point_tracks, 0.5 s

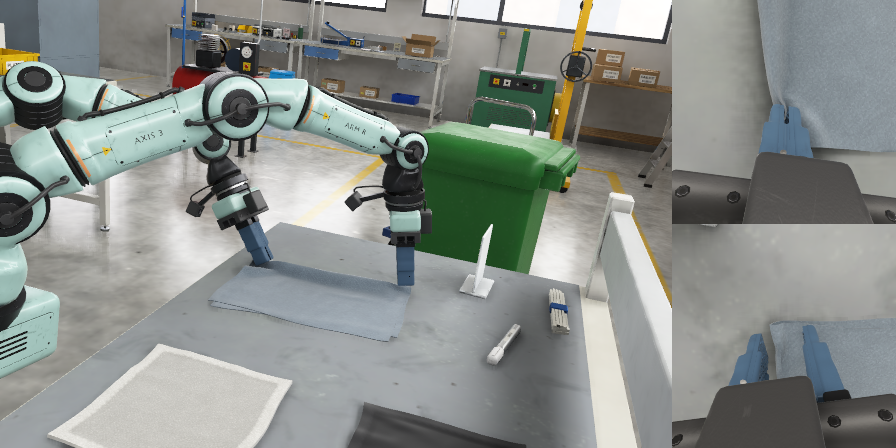R 122 87 1122, 5 95 32, -6 32 -95, 34. L -134 59 1167, 41 91 5, -44 24 -86, 2. Camera 1273, 11 -94 -32
0: (403.3, 207.3, 1.084)
1: (403.8, 266.5, 1.148)
2: (405.0, 278.7, 1.096)
10: (234.2, 195.4, 1.161)
11: (258.3, 257.1, 1.157)
12: (264.8, 253.6, 1.177)

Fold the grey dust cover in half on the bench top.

0: (399.7, 205.5, 1.087)
1: (393.5, 264.6, 1.151)
2: (392.9, 276.5, 1.100)
10: (234.2, 195.4, 1.161)
11: (258.1, 257.3, 1.157)
12: (265.0, 253.5, 1.177)
